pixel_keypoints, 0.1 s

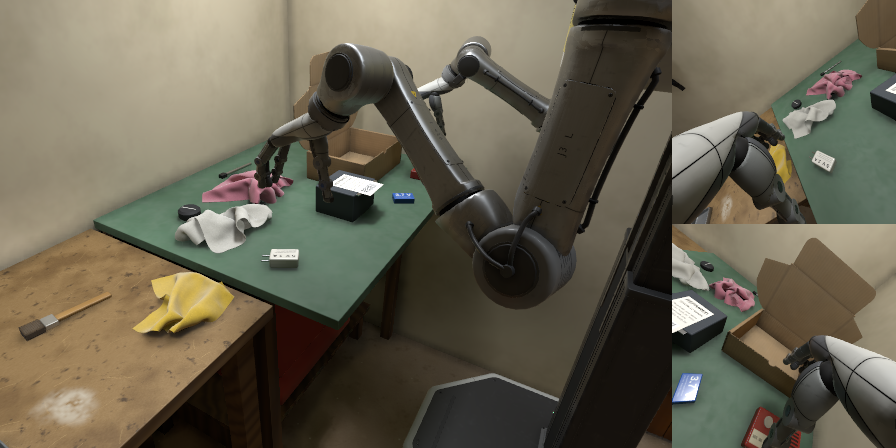R 235 -264 1249, -2 87 50, -87 -26 41, 104, tips 9 -10 133, 25 112 135, 7 113 135, -11 113 131. L -63 -67 789, -2 87 50, 87 26 -41, 104, tips 9 10 133, 25 -112 135, 6 -113 135, -11 -113 131. Base. Camera 1350, 3 -87 -50

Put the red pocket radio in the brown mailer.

R589296510605367511565356508t501505501i500495501m500495500r500495500 L462341500t500500500m500500500
